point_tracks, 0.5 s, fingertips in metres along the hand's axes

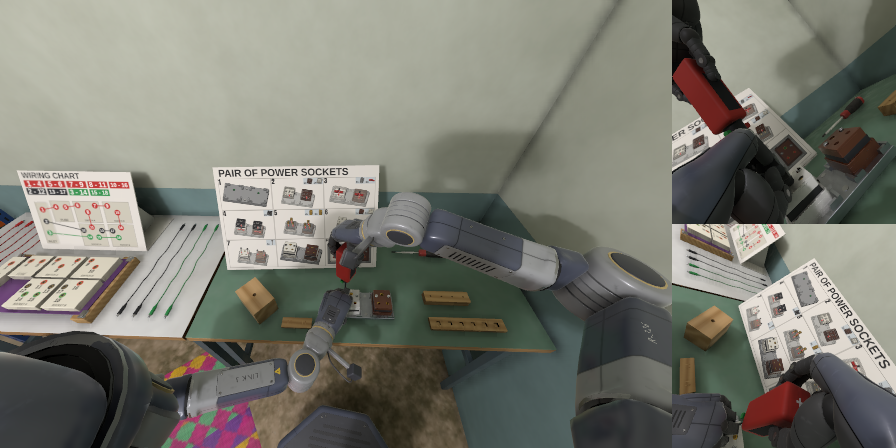R 25 85 558, 1 69 72, -69 -52 50, 36, tips 11 20 124, 24 69 125, 7 72 125, -10 43 56, -22 42 51. L 39 229 668, 29 11 95, -32 95 -1, 0, tips 21 -44 80, 17 -50 125, 6 -44 74, -10 -40 66, -22 -38 60. Base. Camera 693, 0 -71 -70
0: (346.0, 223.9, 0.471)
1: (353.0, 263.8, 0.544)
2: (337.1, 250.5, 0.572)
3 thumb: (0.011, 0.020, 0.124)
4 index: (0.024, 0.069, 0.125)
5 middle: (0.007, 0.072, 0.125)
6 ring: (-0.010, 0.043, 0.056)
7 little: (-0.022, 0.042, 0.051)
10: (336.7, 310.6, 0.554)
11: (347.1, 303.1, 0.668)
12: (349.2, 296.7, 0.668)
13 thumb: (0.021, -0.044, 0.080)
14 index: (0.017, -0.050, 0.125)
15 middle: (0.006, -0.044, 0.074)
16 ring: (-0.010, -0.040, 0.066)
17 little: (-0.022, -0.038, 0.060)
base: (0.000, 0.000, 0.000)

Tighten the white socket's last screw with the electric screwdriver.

0: (346.4, 222.7, 0.469)
1: (351.5, 260.8, 0.546)
2: (338.7, 251.9, 0.565)
3 thumb: (0.022, 0.054, 0.113)
4 index: (0.022, 0.054, 0.121)
5 middle: (0.005, 0.055, 0.118)
6 ring: (-0.011, 0.042, 0.057)
7 little: (-0.021, 0.042, 0.051)
10: (336.8, 310.7, 0.556)
11: (347.1, 303.4, 0.670)
12: (349.2, 297.0, 0.670)
13 thumb: (0.022, -0.044, 0.080)
14 index: (0.016, -0.054, 0.125)
